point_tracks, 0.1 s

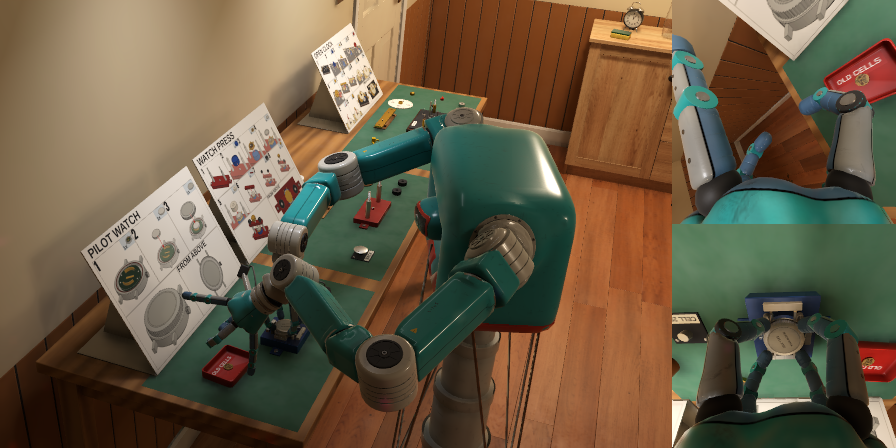R -110 216 1747, -5 86 50, -91 16 -38, 44, tips 0 -29 123, 29 0 123, 0 29 123, -29 0 123. L -234 217 1536, -74 57 36, 23 -29 93, 45, tips 0 29 111, 96 0 109, 0 -29 111, -96 0 108. Base. Camera 1108, 5 -87 -50
0: (286.0, 276.1, 1.686)
1: (298.4, 318.6, 1.759)
2: (271.1, 324.7, 1.735)
3: (0.000, -0.029, 0.123)
4: (0.029, 0.000, 0.123)
5: (0.000, 0.029, 0.123)
6: (-0.029, 0.000, 0.123)
10: (257.6, 302.8, 1.493)
11: (219.7, 328.9, 1.566)
12: (207.3, 343.1, 1.506)
13: (0.000, 0.029, 0.111)
14: (0.096, 0.000, 0.109)
15: (0.000, -0.029, 0.111)
16: (-0.096, 0.000, 0.108)
base: (0.000, 0.000, 0.000)

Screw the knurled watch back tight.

0: (286.0, 276.1, 1.686)
1: (296.7, 319.0, 1.757)
2: (272.9, 324.3, 1.736)
3: (0.000, -0.024, 0.122)
4: (0.021, 0.000, 0.122)
5: (0.000, 0.021, 0.121)
6: (-0.023, 0.000, 0.121)
10: (257.7, 302.7, 1.493)
11: (219.8, 328.8, 1.566)
12: (207.3, 343.1, 1.506)
13: (0.000, 0.029, 0.112)
